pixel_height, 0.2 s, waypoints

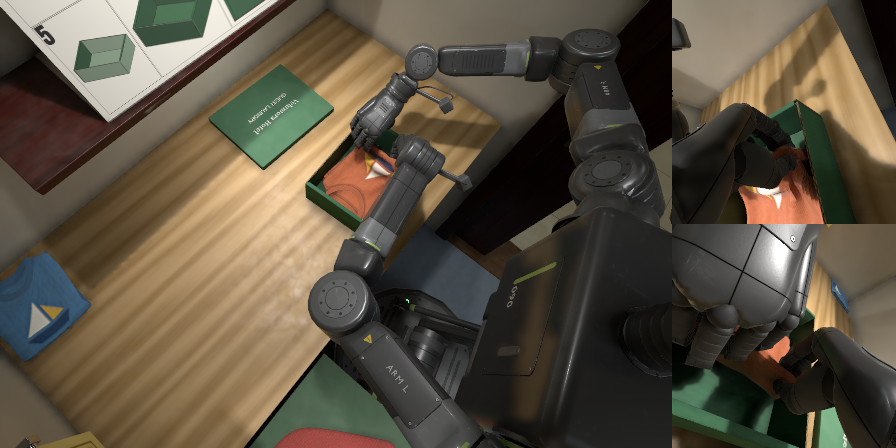R 128 779 514, -16 99 2, -65 -9 -76, 1, tips 16 43 122, 21 59 126, 3 59 125, -13 53 122, -27 54 109. L 217 779 443, -13 99 2, -39 -3 -92, 1, tips 17 -42 123, 23 -58 126, 5 -58 125, -13 -53 123, -28 -54 110. Base. Camera 857, 6 93 36, 100 -6 0

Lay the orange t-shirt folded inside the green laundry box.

R368144067499501500499t506537477i499474488m502487494r500499500 L404170067499501499499t505460475i496526488m500513494r500502499l500499500 B500501500
